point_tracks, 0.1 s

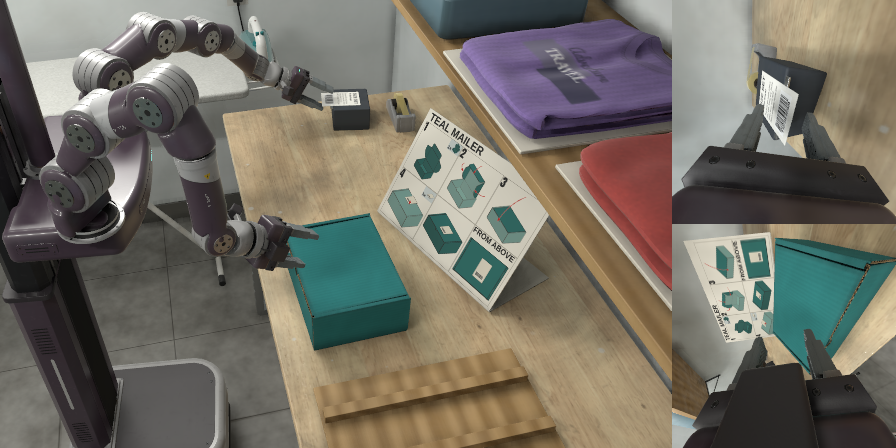R -65 49 1418, 69 14 71, -43 87 24, 55. L -35 -380 2114, 87 32 37, -48 68 55, 55. Base. Camera 1186, 0 -75 -66
0: (257.4, 240.2, 1.332)
1: (310.7, 231.1, 1.408)
2: (295.2, 263.3, 1.427)
10: (287.5, 80.9, 2.070)
11: (317.4, 106.4, 2.135)
12: (329.2, 87.0, 2.093)
base: (0.000, 0.000, 0.000)

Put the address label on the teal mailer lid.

0: (257.3, 240.3, 1.332)
1: (306.5, 239.8, 1.413)
2: (299.2, 254.9, 1.422)
10: (287.3, 81.3, 2.071)
11: (320.5, 101.4, 2.124)
12: (325.9, 92.4, 2.105)
